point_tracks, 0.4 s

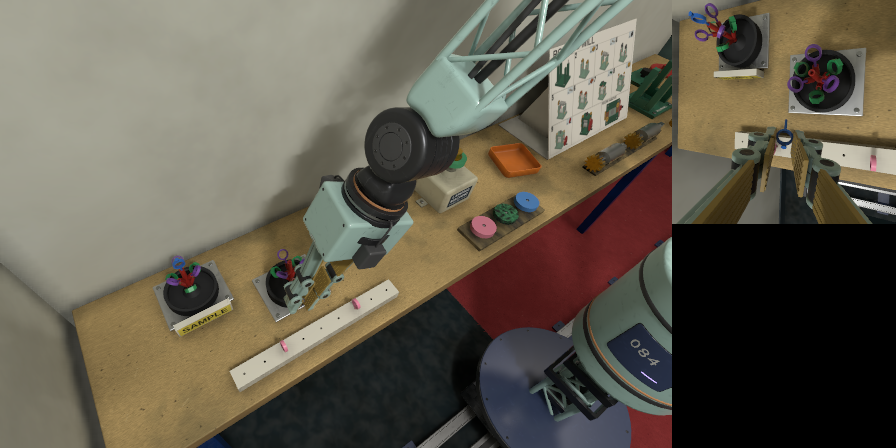R -58 127 657, -44 65 62, 80 -4 61, 21. Camera 718, 5 -63 -78
0: (331.6, 254.6, 0.583)
1: (291.4, 298.2, 0.645)
2: (311.7, 294.5, 0.670)

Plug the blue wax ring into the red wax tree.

0: (330.1, 252.1, 0.578)
1: (293.6, 296.2, 0.645)
2: (310.2, 285.5, 0.673)
